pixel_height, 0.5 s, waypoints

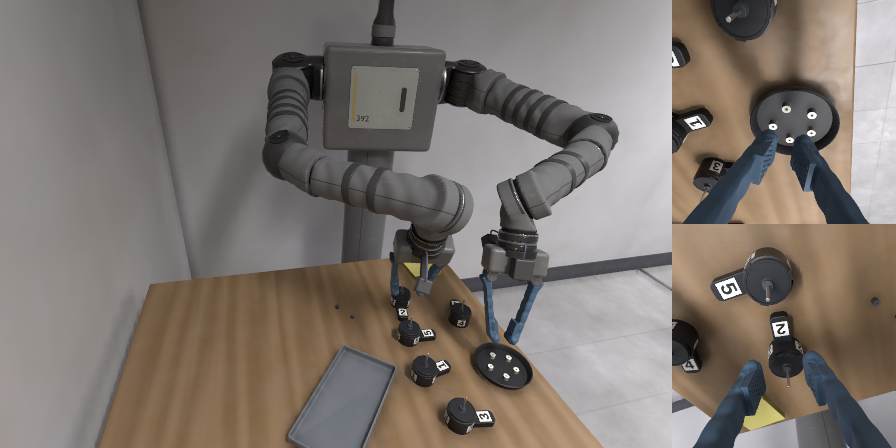R 170 475 586, 0 93 36, -100 0 1, 36. L 327 489 475, -4 93 -35, 99 0 -11, 14. Camera 560, 2 49 87, 100 -4 0

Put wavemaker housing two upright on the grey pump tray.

R402309020500502500500 L493352019
